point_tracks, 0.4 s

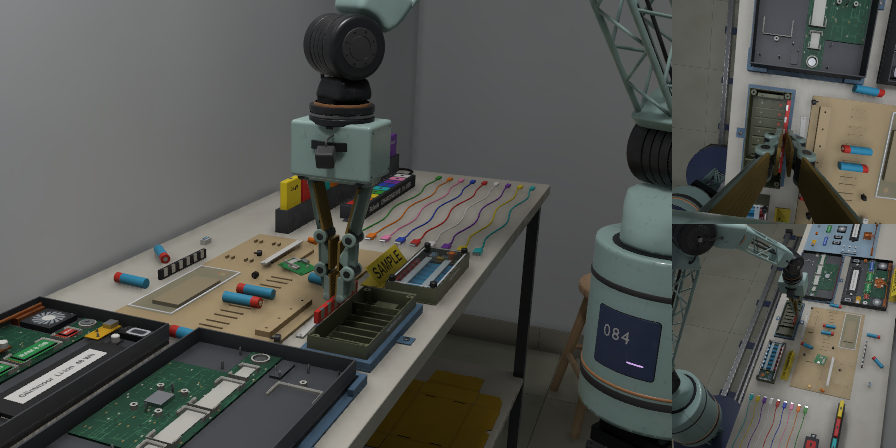R 2 88 1142, -2 96 28, -91 -14 39, 5. Base. Camera 1299, 2 -96 -28
0: (338.6, 203.4, 1.108)
1: (344.6, 284.8, 1.137)
2: (328.6, 281.9, 1.147)
base: (0.000, 0.000, 0.000)

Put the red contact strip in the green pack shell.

0: (338.9, 208.9, 1.107)
1: (343.3, 289.8, 1.137)
2: (330.5, 287.5, 1.145)
